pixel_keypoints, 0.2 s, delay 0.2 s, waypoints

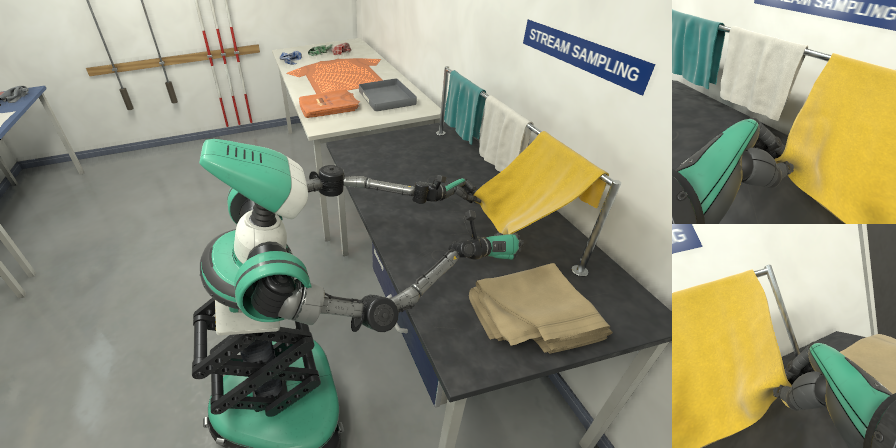R 573 42 1340, 57 -12 82, 82 4 -57, 0, tips 15 39 125, 21 50 125, 4 48 126, -13 47 122, -28 49 109. L 523 -95 1511, 85 53 -3, -48 75 -45, 0, tips 14 -40 124, 22 -51 126, 4 -47 126, -13 -47 122, -28 -49 109. Base. Camera 1830, -7 -78 -62

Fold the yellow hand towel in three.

R666526500670518502679518498t505543474i497476487m501488493r500501500l500500500 L613434500640463500642457500t506460477i496524488m501512493r500499500l500499500 B359499503
